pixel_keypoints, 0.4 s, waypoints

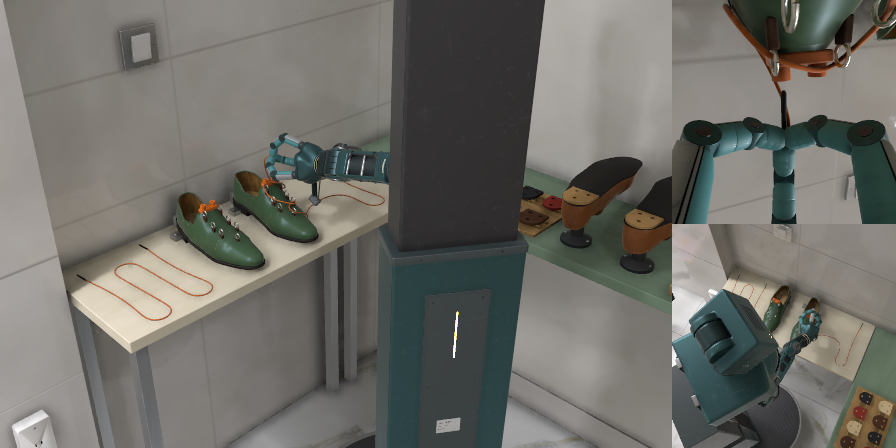R -154 -160 1862, -85 -18 49, -47 -13 -87, 0, tips 0 -7 138, 7 4 138, -7 4 137. Base. Camera 934, -1 -87 -49

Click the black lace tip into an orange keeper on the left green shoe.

R476414503435400501431399501t500505496i494497496m504498497 B500500500
